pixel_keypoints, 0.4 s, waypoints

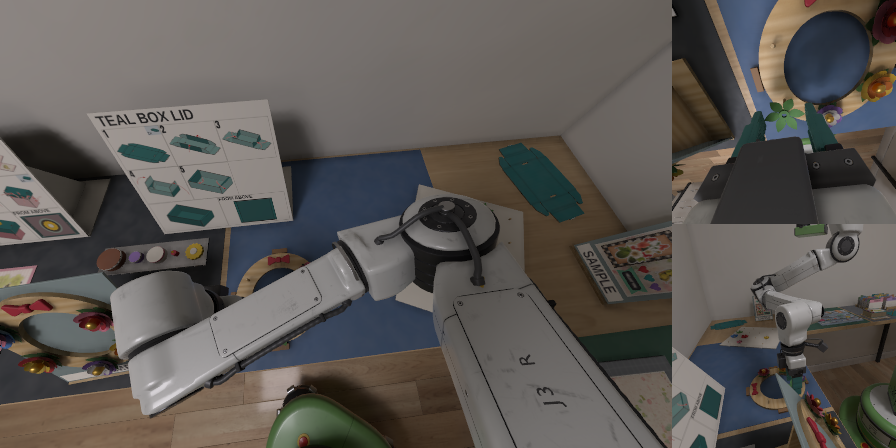R -207 192 465, 0 41 91, 99 -11 5, 58. Base. Head 29 66. Camera 575, 0 -41 -91

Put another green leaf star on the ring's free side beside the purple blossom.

R377633556388640544421634543 B500500500 E498499
